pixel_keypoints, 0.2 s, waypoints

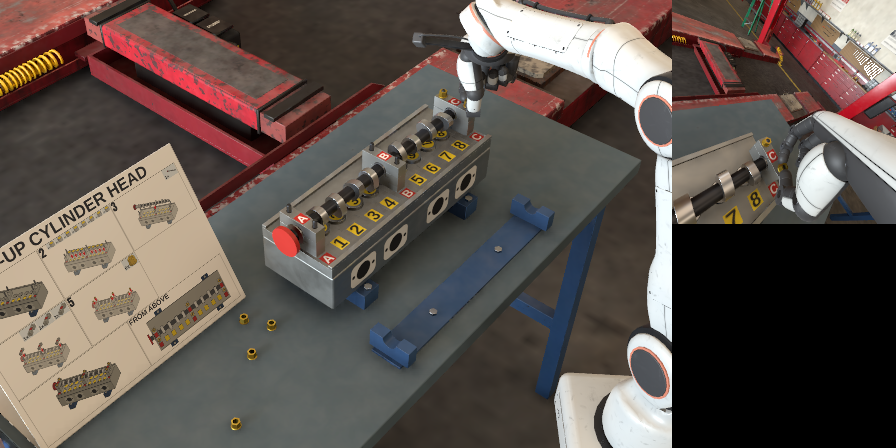R 247 -218 1680, 0 73 68, 19 -67 72, 0, tips 18 51 155, 32 77 158, 9 63 99, -14 59 88, -30 58 79. Base. Camera 1178, 0 -73 -68

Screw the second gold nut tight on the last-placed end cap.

R638240500631328500632319500t508506496i497495496m500500499r500500500l500500499 B500500500
